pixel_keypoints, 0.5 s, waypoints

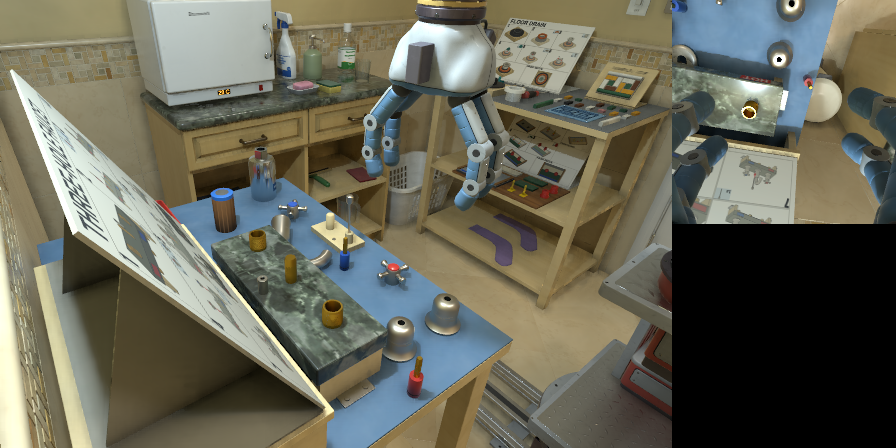R 97 -54 452, -2 85 53, 76 36 -55, 92, tips 18 -56 147, 18 52 147, -18 52 147, -18 -53 147. Base. Camera 467, 3 -85 -52

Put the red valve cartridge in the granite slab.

R603402520554539487622573550t500515500i500479500m500479500r500521500 B500500500
